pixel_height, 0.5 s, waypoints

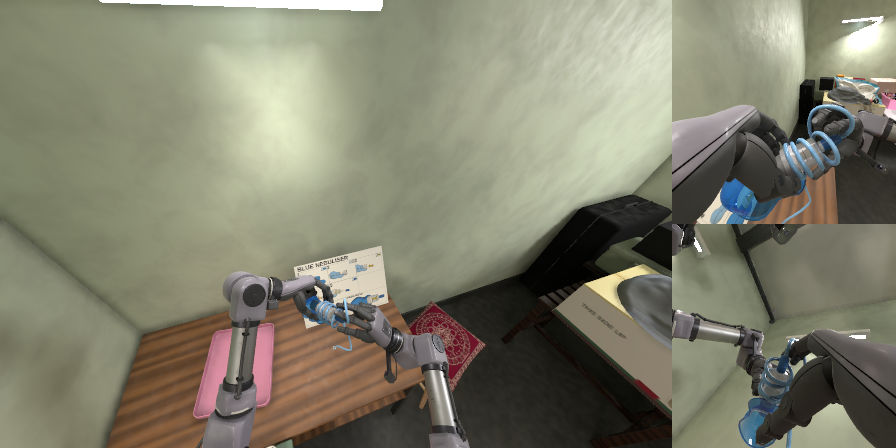R 14 580 296, -95 3 31, -4 -100 -2, 95, tips 16 -9 124, 25 101 126, 5 102 126, -11 40 66, -27 38 59. L -38 572 328, 55 80 -24, -58 16 -80, 36, tips 15 -19 124, 23 -75 125, 5 -64 125, -12 -43 55, -28 -40 50. Base. Head 6 40. Camera 1028, 0 64 77, 100 0 0

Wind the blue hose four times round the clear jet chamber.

R341319452495500491488t499506500i499493500m500492500r500499500l500500499 L321306456500500500485t501487498i499509499m500507497r500500500l500500500 B500500500 E499500
